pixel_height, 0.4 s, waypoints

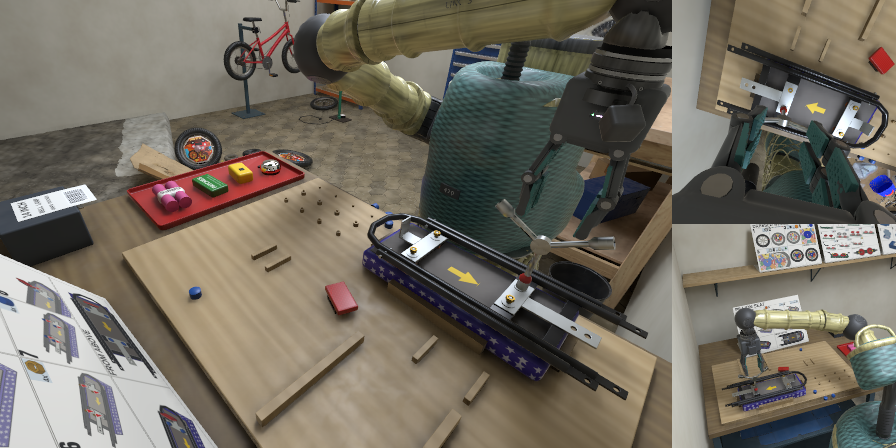R 282 210 364, 0 100 1, -73 -1 68, 54. Camera 415, 3 56 83, 100 -5 0

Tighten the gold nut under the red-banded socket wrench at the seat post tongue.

R558207204500405499500
